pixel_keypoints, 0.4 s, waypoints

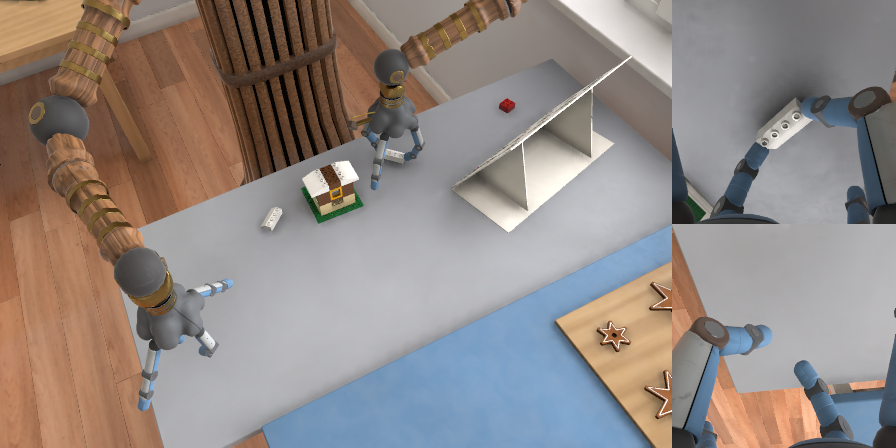R -297 244 1190, 9 58 81, 88 32 -34, 41, tips 0 -31 179, 144 0 159, 0 30 178, -146 0 158. L 154 -196 1569, 9 59 80, -91 -28 31, 57, tips 0 38 178, 132 0 167, 0 -39 178, -133 0 168. Base. Camera 1197, -9 -58 -81

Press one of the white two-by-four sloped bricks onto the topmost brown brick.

R336636500i502500498m500500500r500500500 L551310453541358455562368456t500482492i489500507m500527488r513500508 B500500500
